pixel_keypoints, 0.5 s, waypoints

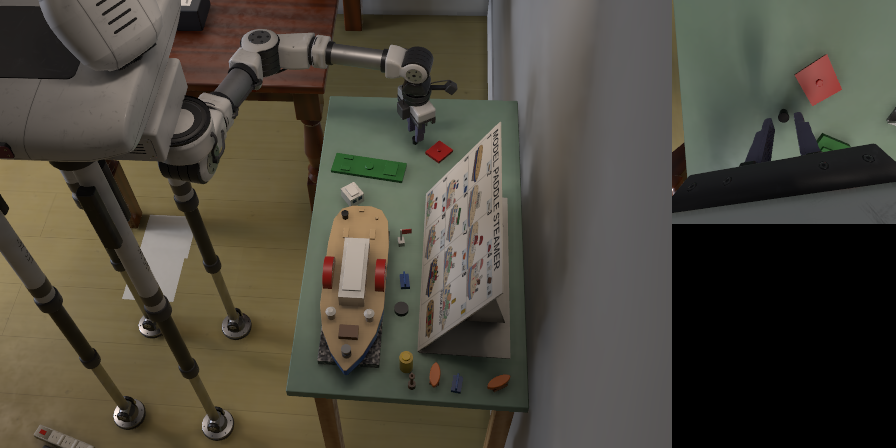R 199 -230 1978, 7 58 81, 41 73 -55, 29. Base. Camera 1528, -7 -58 -81

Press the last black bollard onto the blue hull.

R578320509573361509582380509 B500500501
